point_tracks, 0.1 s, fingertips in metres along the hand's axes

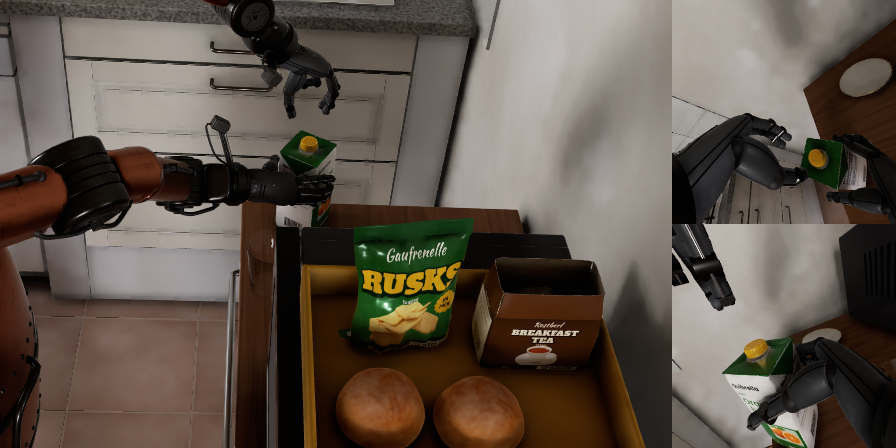R -54 -84 1568, 42 -29 86, 87 38 -30, 81, tips 13 -10 103, 18 89 104, 3 90 105, -11 90 102. L -41 -175 1501, -8 73 68, -90 23 -36, 40, tips 12 -13 105, 20 -65 105, 5 -66 105, -8 -34 56. Camera 2019, 9 -73 -68
0: (264.4, 189.1, 1.464)
1: (273.6, 158.1, 1.583)
2: (328.7, 181.5, 1.553)
3 thumb: (0.013, -0.010, 0.103)
4 index: (0.018, 0.089, 0.104)
5 middle: (0.003, 0.090, 0.105)
6 ring: (-0.011, 0.090, 0.102)
10: (313.2, 39.4, 1.420)
11: (289.5, 111.2, 1.490)
12: (325.7, 103.8, 1.512)
13 thumb: (0.012, -0.013, 0.105)
14 index: (0.020, -0.065, 0.105)
15 middle: (0.005, -0.066, 0.105)
16 ring: (-0.008, -0.034, 0.056)

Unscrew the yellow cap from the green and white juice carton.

0: (264.4, 189.3, 1.464)
1: (276.9, 159.6, 1.581)
2: (325.3, 180.1, 1.554)
3 thumb: (0.013, 0.002, 0.104)
4 index: (0.018, 0.077, 0.105)
5 middle: (0.003, 0.078, 0.105)
6 ring: (-0.011, 0.078, 0.102)
10: (313.2, 39.4, 1.420)
11: (289.5, 111.2, 1.490)
12: (325.6, 103.8, 1.512)
15 middle: (0.005, -0.065, 0.105)
16 ring: (-0.008, -0.034, 0.055)
